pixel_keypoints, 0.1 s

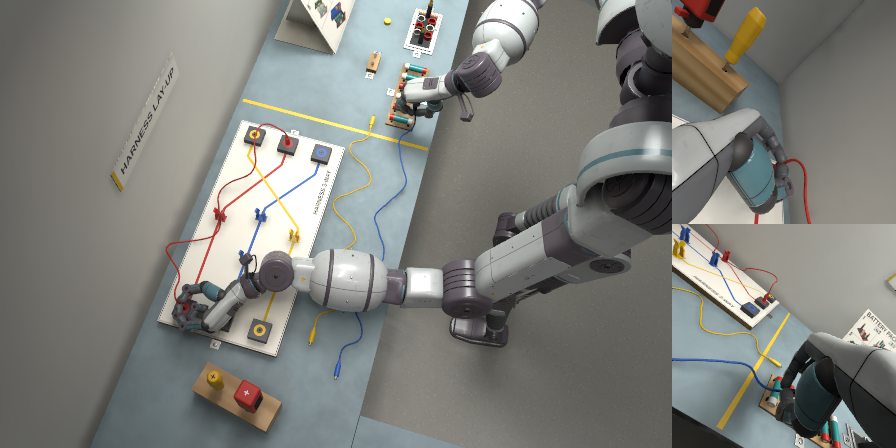R 212 -303 1704, -7 30 95, -96 -28 2, 0, tips 23 45 133, 28 64 136, 9 54 87. L -375 190 1470, -95 -10 29, 18 -95 26, 0, tips 25 -45 132, 28 -65 134, 9 -56 79. Base. Camera 1495, 4 -41 -91

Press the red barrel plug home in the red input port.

R585301501581336501572332501t502504499i501495497m500500501 L387631502342614502340626502t500506501i498489500m500502509 B500500500
